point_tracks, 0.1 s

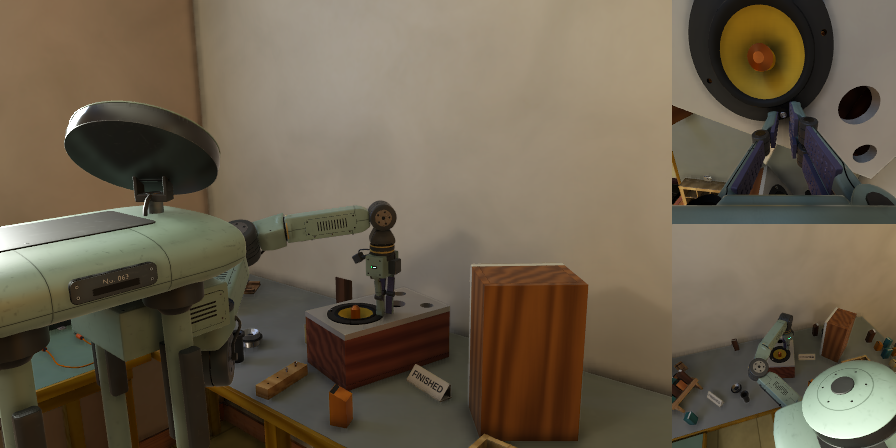R 122 218 1480, 3 98 21, 56 -19 81, 13. Base. Camera 701, -3 -98 -21
0: (381.3, 262.3, 1.455)
1: (378.7, 308.5, 1.467)
2: (384.9, 304.6, 1.493)
base: (0.000, 0.000, 0.000)

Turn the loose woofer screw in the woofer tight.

0: (381.6, 261.8, 1.456)
1: (381.3, 307.3, 1.471)
2: (382.9, 304.6, 1.490)
